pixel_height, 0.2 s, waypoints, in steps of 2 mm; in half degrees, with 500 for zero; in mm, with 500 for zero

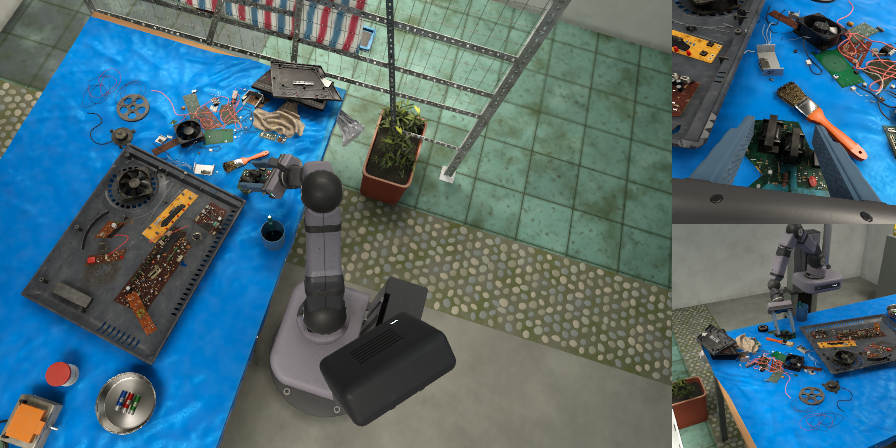R -165 1382 658, -69 65 32, 41 0 91, 70. Camera 2151, 7 94 34, 100 -7 0

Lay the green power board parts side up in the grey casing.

R250174385500501500460
